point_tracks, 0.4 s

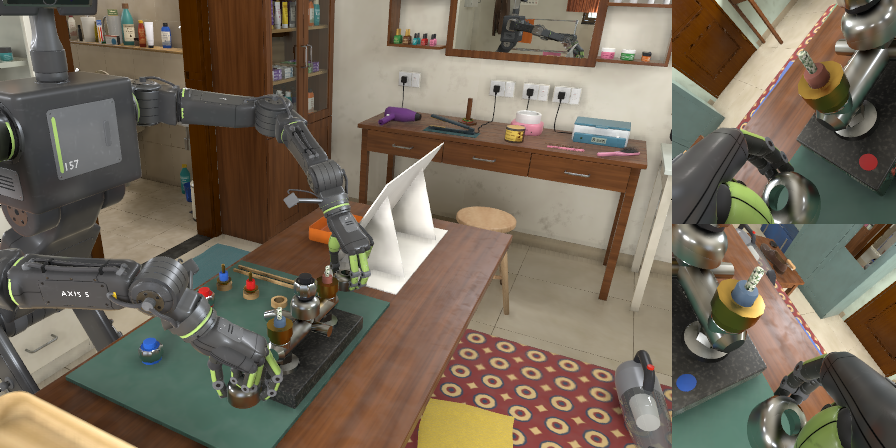R -142 257 841, -2 91 40, 100 -1 6, 47, tips 15 15 124, 24 78 125, 6 77 126, -10 43 56, -22 42 51. L 20 116 1166, -4 92 40, -61 -34 71, 47, tips 15 -16 124, 24 -78 125, 6 -79 125, -10 -43 56, -22 -41 51. Base. Camera 652, 3 -92 -40
0: (239.4, 323.4, 0.793)
1: (221.9, 388.8, 0.839)
2: (265.5, 387.6, 0.843)
3: (0.015, 0.015, 0.124)
4: (0.024, 0.078, 0.125)
5: (0.006, 0.077, 0.126)
6: (-0.010, 0.043, 0.056)
7: (-0.022, 0.042, 0.051)
10: (347.3, 226.2, 1.118)
11: (334.8, 270.7, 1.190)
12: (354.3, 283.6, 1.142)
13: (0.015, -0.016, 0.124)
14: (0.024, -0.078, 0.125)
15: (0.006, -0.079, 0.125)
16: (-0.010, -0.043, 0.056)
17: (-0.022, -0.041, 0.051)
base: (0.000, 0.000, 0.000)

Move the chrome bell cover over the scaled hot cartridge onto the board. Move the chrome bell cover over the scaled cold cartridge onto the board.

0: (236.9, 357.2, 0.805)
1: (224.5, 419.8, 0.851)
2: (258.1, 418.8, 0.855)
3: (0.016, 0.027, 0.122)
4: (0.023, 0.071, 0.124)
5: (0.006, 0.070, 0.124)
7: (-0.022, 0.042, 0.052)
10: (347.1, 247.5, 1.146)
11: (337.2, 291.4, 1.213)
12: (352.2, 301.5, 1.176)
13: (0.016, -0.031, 0.122)
14: (0.022, -0.070, 0.124)
15: (0.006, -0.072, 0.124)
16: (-0.010, -0.042, 0.056)
17: (-0.021, -0.041, 0.051)
